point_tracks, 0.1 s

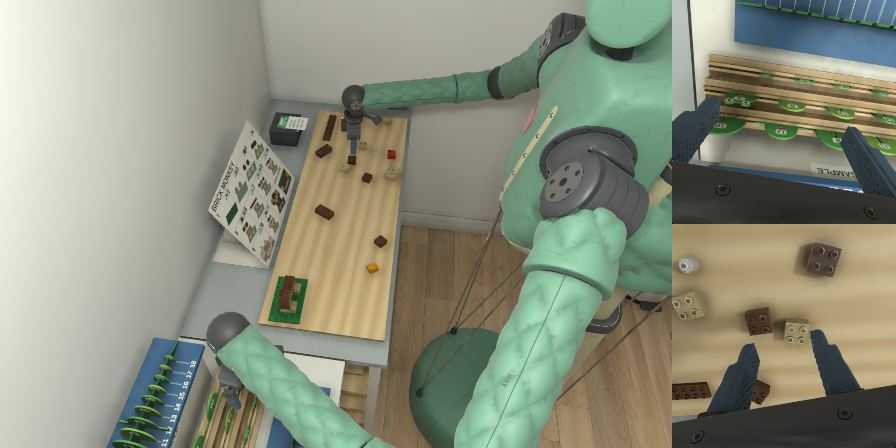R 64 -288 1840, 1 64 76, -2 76 -64, 48. L -203 347 1126, 1 64 77, -23 75 -62, 110. Base. Camera 2112, -1 -64 -77
0: (353.0, 118.5, 1.749)
1: (352.4, 138.7, 1.862)
2: (352.4, 150.9, 1.819)
10: (235.9, 353.9, 1.034)
11: (234.2, 405.6, 1.085)
12: (254.2, 351.3, 1.166)
base: (0.000, 0.000, 0.000)

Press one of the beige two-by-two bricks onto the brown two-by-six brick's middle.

0: (357.8, 110.2, 1.788)
1: (356.9, 130.4, 1.902)
2: (357.1, 142.2, 1.858)
10: (235.9, 353.7, 1.034)
11: (234.3, 405.5, 1.085)
12: (254.3, 351.1, 1.166)
